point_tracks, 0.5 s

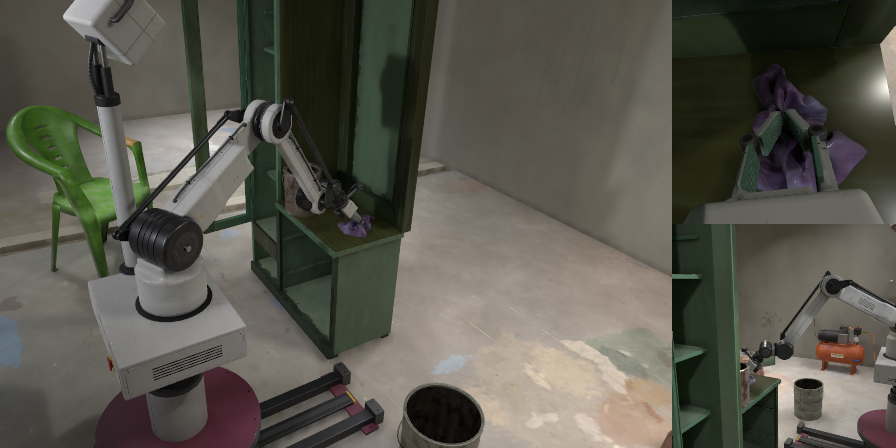R 93 -7 2084, 48 48 74, 64 38 -67, 5. Camera 1521, 4 -88 -47
0: (344.4, 206.2, 1.996)
1: (356.3, 220.1, 2.093)
2: (360.5, 222.5, 2.076)

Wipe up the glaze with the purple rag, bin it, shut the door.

0: (354.7, 213.1, 1.958)
1: (366.0, 227.1, 2.055)
2: (370.7, 229.7, 2.038)
